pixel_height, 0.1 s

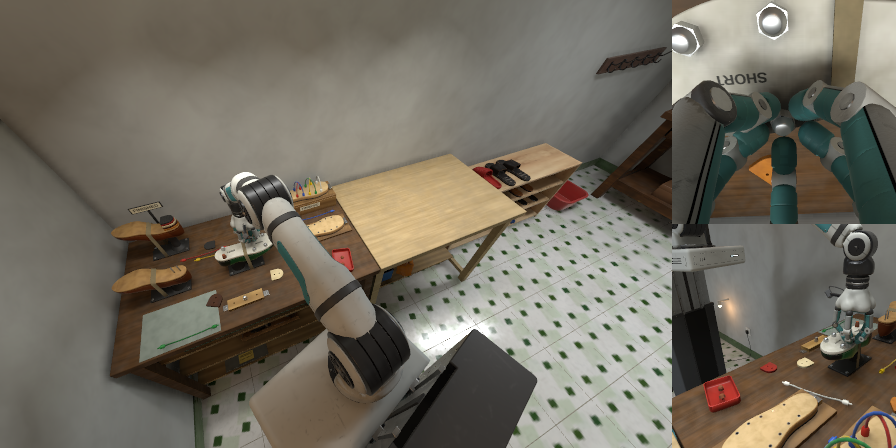R -366 847 678, 0 100 0, -82 0 57, 20, tips 0 -18 146, 18 -5 146, 11 15 146, -11 15 146, -17 -6 146. Base. Camera 978, 0 75 66, 100 0 0

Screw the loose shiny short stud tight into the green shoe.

R250236131500450500499t500500500i500500500m501499500r500500500l500500500 B500500500
